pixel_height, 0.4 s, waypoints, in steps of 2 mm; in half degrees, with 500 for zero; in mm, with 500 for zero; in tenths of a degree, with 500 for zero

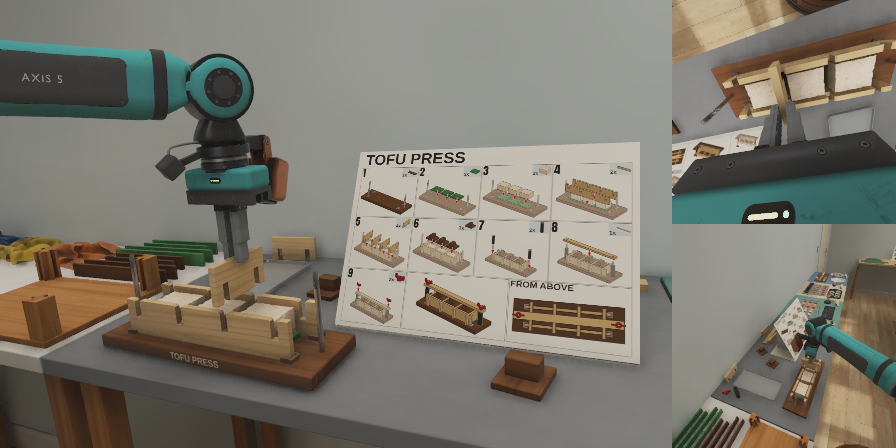R -155 182 678, 0 100 0, -89 0 45, 9. Base. Camera 1185, -2 22 98, 100 7 0

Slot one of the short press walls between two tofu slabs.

R235257497500501500491 B500500500
